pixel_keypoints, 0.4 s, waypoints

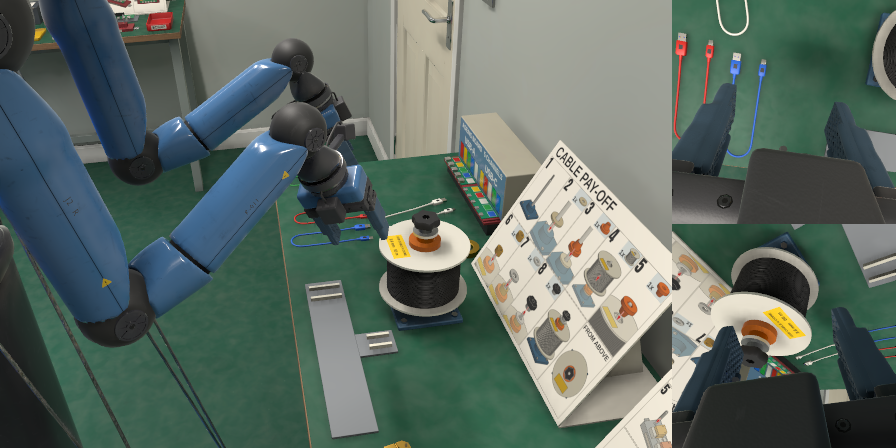R 35 11 1051, 38 60 71, -91 11 39, 70. L 23 -131 1320, 45 71 54, 14 53 -83, 70. Base. Camera 1630, -4 -84 -54

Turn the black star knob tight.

R483444490542508492489521492 L483324500 B500500500
